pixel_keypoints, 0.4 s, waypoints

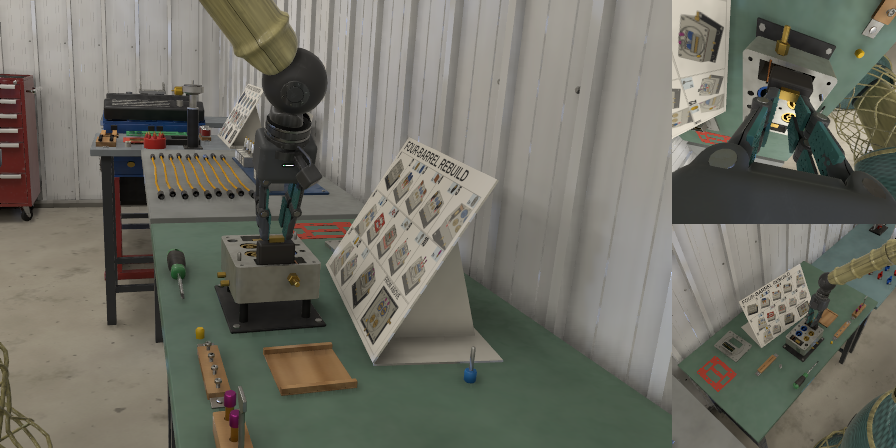R -93 -5 985, -17 80 58, -95 2 -30, 23. Base. Camera 413, 6 -97 -26

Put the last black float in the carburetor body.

R447408504444507501432508508 B500500500
